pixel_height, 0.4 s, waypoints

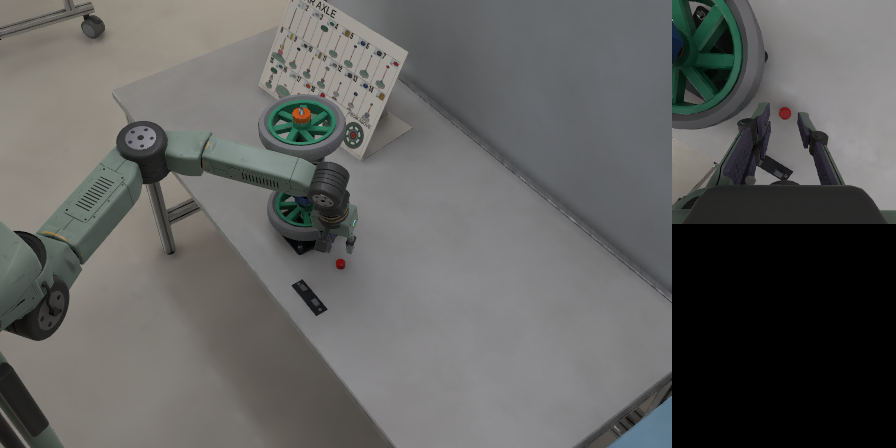R 3 1255 1057, 9 97 23, 93 0 -36, 36. Base. Camera 1334, 0 75 66, 100 0 0

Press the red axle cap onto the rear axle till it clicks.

R339260025 B500500500
